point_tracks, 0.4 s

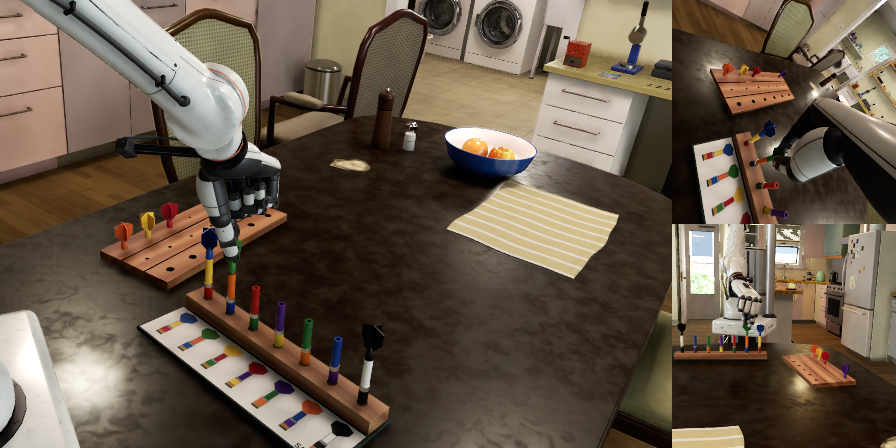R -159 30 1012, 4 89 45, 3 -45 89, 0, tips 21 52 176, 23 76 178, 9 64 89, -14 61 80, -31 60 72. Camera 659, 11 -89 -45
0: (222.4, 170.0, 0.958)
1: (230.5, 245.4, 1.003)
2: (232.7, 239.2, 1.021)
3: (0.021, 0.052, 0.176)
4: (0.023, 0.076, 0.178)
5: (0.009, 0.064, 0.089)
6: (-0.014, 0.061, 0.080)
7: (-0.031, 0.060, 0.072)

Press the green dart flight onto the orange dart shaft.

0: (222.1, 177.1, 0.962)
1: (229.5, 252.1, 1.006)
2: (231.6, 245.9, 1.024)
3: (0.027, 0.084, 0.163)
4: (0.029, 0.045, 0.164)
6: (-0.015, 0.061, 0.079)
